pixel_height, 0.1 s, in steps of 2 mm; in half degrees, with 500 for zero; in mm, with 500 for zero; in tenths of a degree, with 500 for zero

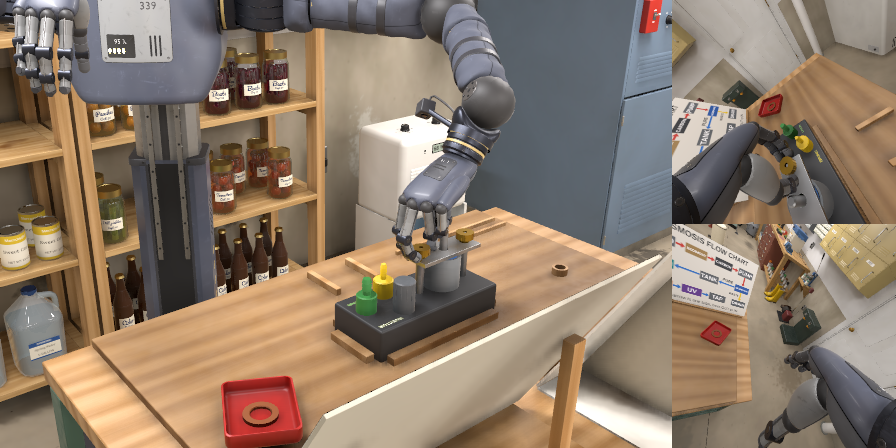R -339 221 992, 0 100 0, 4 0 -100, 96, tips 15 -12 123, 21 106 124, 4 106 125, -13 107 122, -28 104 102. L 124 468 998, 1 100 1, 76 -1 65, 26, tips 17 -26 124, 24 -67 125, 6 -67 125, -10 -43 55, -22 -42 51. Base. Camera 1445, 0 40 92, 100 0 0

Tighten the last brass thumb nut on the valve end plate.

R070074612t500500500 L421246488500458500500t500500500i500501500m500500500r500502504l500501503 B500500500
